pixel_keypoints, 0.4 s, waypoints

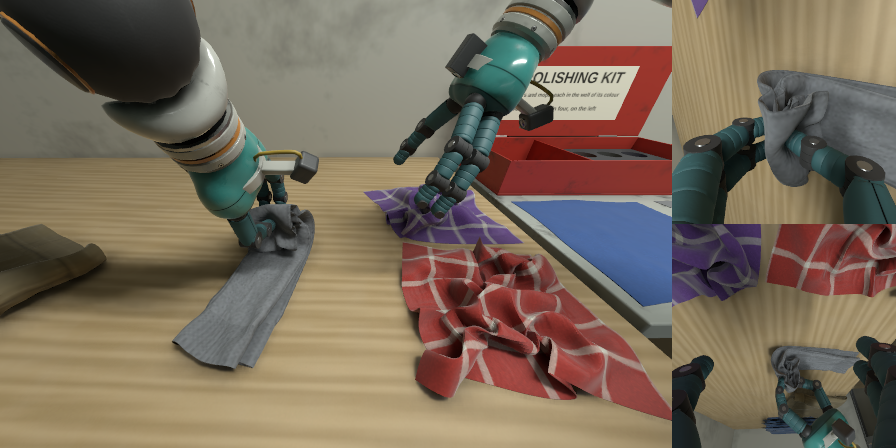R 99 -64 300, -50 73 47, 1 54 -84, 125, tips 0 -72 145, 12 70 147, -12 70 146. L -91 -7 330, 6 39 92, -10 92 -38, 6, tips 0 9 142, 12 -14 147, -12 -13 146. Base. Head 0 33. Camera 1055, 0 -84 -54

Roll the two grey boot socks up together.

R655278500564396505600464492t500500500i500500500m500500500 L378448432431503486433481467t500487494i500515493m500514494
